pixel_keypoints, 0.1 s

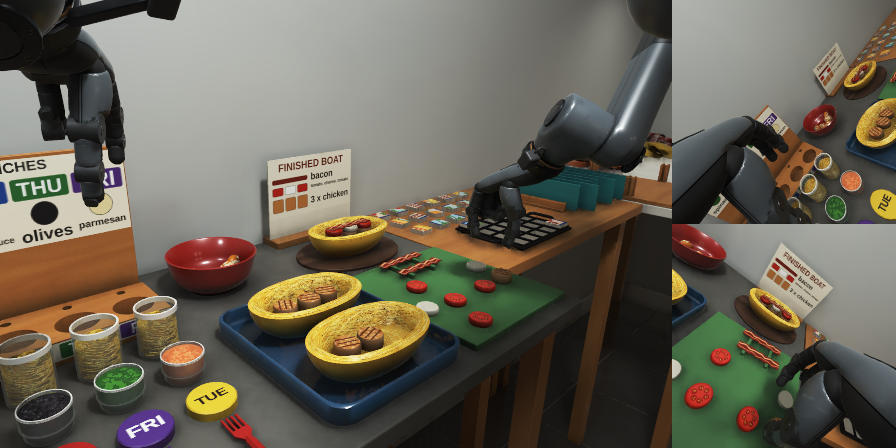R 267 16 848, -1 94 33, -54 -28 79, 28, tips 17 16 124, 26 76 126, 6 44 74, -13 41 66. L -215 -51 453, -6 88 46, 29 46 -84, 75, tips 17 -1 124, 28 -93 125, 6 -92 125, -13 -40 66. Base. Camera 392, 1 -95 -31

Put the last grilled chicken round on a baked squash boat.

R674416538676521540656510534t500500500i500500500m500500499r500500499 L240203500257444504268390496t500500500i500500500m500500500r500500500 B500500500
